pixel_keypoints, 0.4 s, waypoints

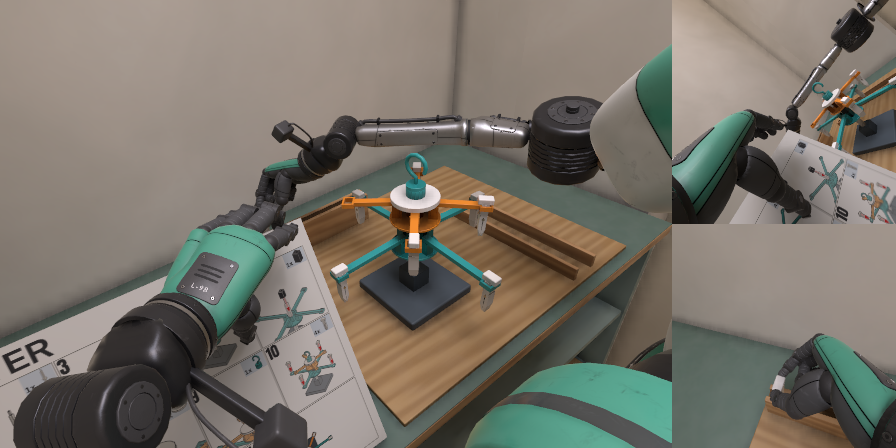R -136 -16 821, -39 89 22, -58 -42 70, 8, tips 15 30 124, 16 63 125, 6 44 69, -10 40 61, -21 40 55. L -72 58 449, 8 22 97, -32 93 -18, 96, tips 15 12 123, 21 -106 124, 4 -106 125, -13 -107 122, -28 -104 102. Base. Camera 565, -9 -81 -57

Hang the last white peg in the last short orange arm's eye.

R452360455430455460425449453t501511497i502489496m500500496r500501496l500501497 L394559498410662499449503499 B500500500
